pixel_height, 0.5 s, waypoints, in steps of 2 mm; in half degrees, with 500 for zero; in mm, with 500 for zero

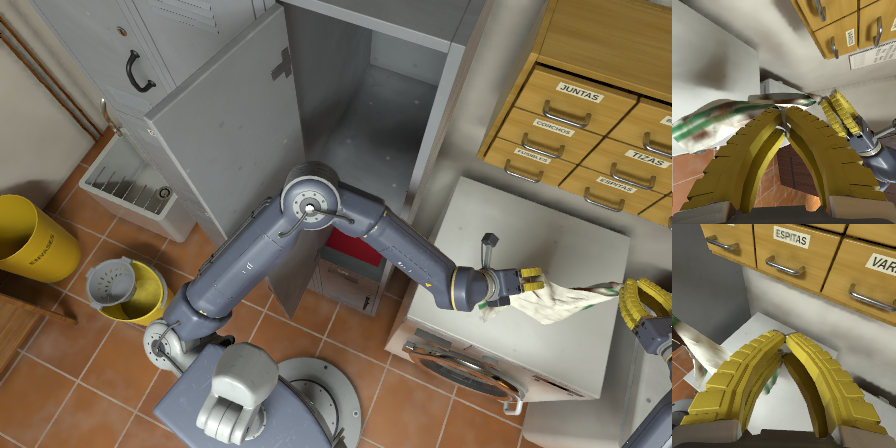R 633 938 255, -6 43 90, 100 0 6, 0. L 435 957 276, 88 44 21, 47 -86 -17, 0. Camera 2229, -1 92 39, 100 1 0

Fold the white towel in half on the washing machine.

R605303596505487500550 L539271654465477502501
